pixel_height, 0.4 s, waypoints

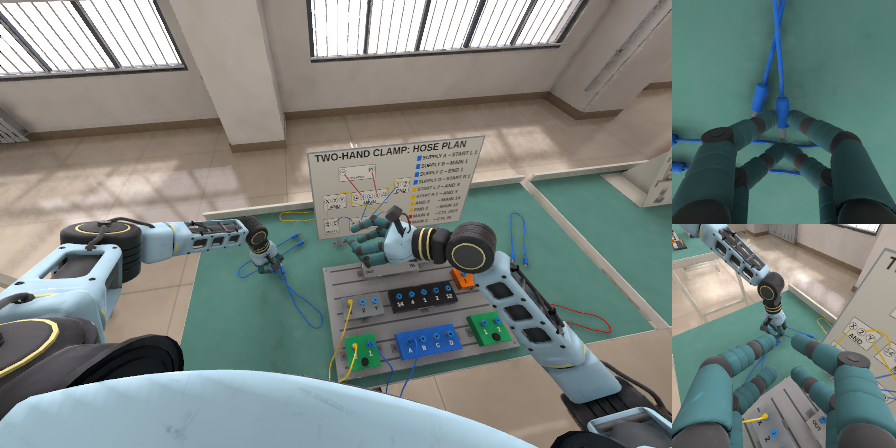R 47 425 267, -78 50 37, 43 0 90, 13, tips 19 -15 131, 19 14 131, -19 15 131, -19 -15 131. L -238 747 361, 0 100 0, -76 0 -65, 5, tips 19 9 131, 19 -12 131, -19 -5 130, -19 5 130. Base. Camera 766, 0 81 59, 100 0 0

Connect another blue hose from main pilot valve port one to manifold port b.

R338241306t500500500i500500500m500501500r500499500 L278249133488471487495t500481490i500529484m500523485r500475484 B500500500
